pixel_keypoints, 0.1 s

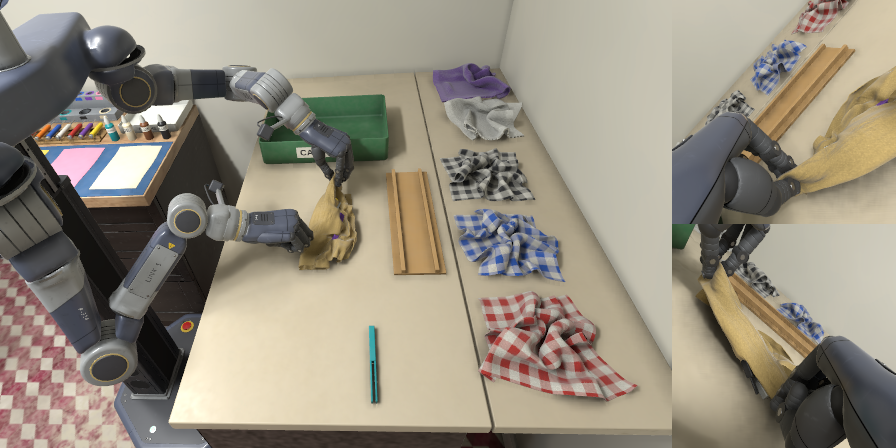R -70 45 855, 46 58 67, 87 -44 -21, 0, tips 21 44 80, 18 42 122, 6 44 74, -10 40 66, -22 39 60. L 3 -102 943, 19 74 64, -90 -12 41, 0, tips 16 -37 124, 22 -51 126, 8 -51 126, -13 -47 122, -27 -49 109. Base. Camera 641, -7 -72 -70

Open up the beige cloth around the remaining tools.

R434481502462536501471530501t501501500i500498499m500500500r500500499l500500500 L492358504499426504506427504t504461479i496524488m497512493r500500500l500500500 B500500500
